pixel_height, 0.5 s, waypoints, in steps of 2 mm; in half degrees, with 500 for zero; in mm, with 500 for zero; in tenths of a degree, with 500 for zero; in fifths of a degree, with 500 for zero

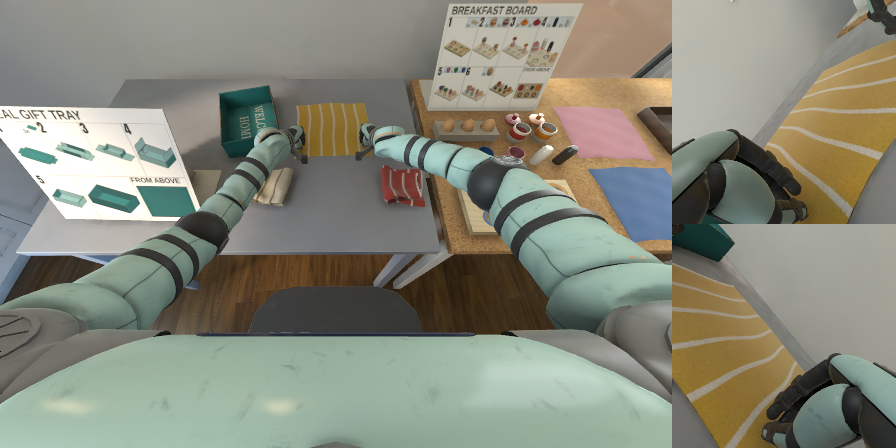R 95 579 585, -7 95 30, -22 -30 93, 2, tips 13 33 104, 17 48 105, 4 48 105. L -119 578 574, 7 95 30, -22 31 -93, 5, tips 13 -31 105, 17 -48 105, 3 -48 106. Base. Head 0 60. Camera 1403, 0 90 43, 100 0 0

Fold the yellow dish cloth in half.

R362144408500500500504t500497501i500501501m500501501 L300146409500500500501t500501500i500499500m500500500 B500500500
